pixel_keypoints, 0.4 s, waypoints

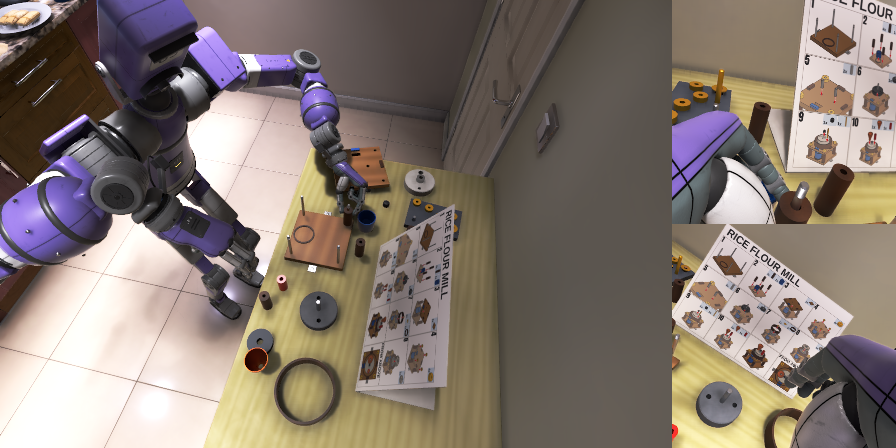R -214 59 692, -2 55 83, 97 21 -12, 96, tips 15 -12 123, 21 106 124, 4 106 125, -13 107 122. L 38 -40 1044, -16 98 14, -98 -17 9, 11, tips 16 -28 124, 15 -62 125, 7 -45 63, -10 -43 56. Base. Camera 1786, 1 -55 -83

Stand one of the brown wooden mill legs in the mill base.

R370492501t500500500i500500500m500500500r500500500 L519418505509479504515480505t501490498i501508498m500500500r500500500 B500500500
